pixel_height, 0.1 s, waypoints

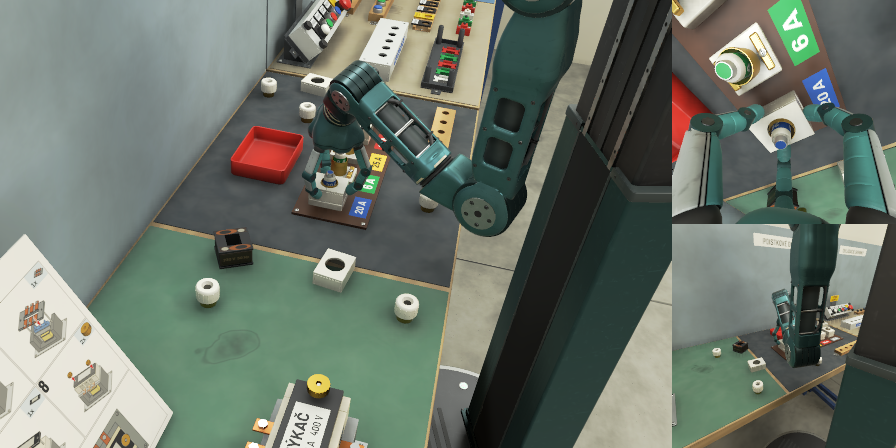R 46 704 996, 0 100 0, 29 0 -96, 54, tips 0 -35 152, 30 17 152, -31 18 152. Base. Camera 749, 5 62 78, 100 -8 0

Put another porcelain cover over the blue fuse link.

R330183045500500500486t500501500i499500500m501500500
